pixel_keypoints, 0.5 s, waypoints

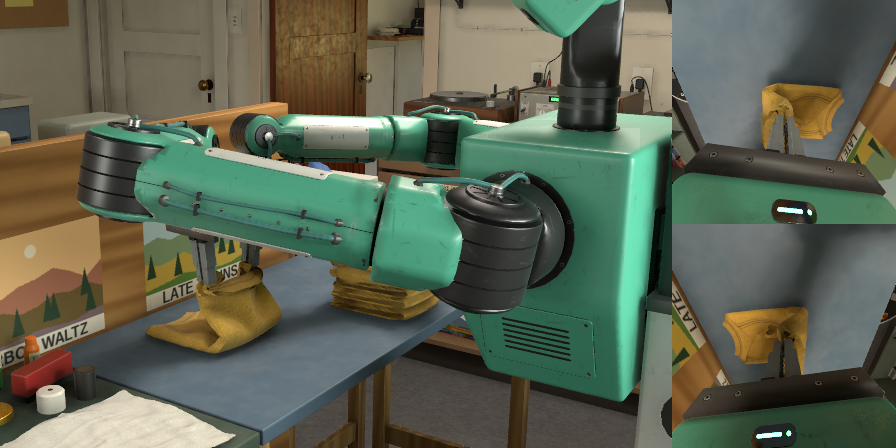R -144 58 1561, -6 99 13, 88 11 -45, 3. L -206 81 1470, 7 94 35, -77 -17 61, 3. Base. Camera 579, 1 -97 -25

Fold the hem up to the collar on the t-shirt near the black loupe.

R393459523385561521394562522 L336483525343585523351587526 B500500500
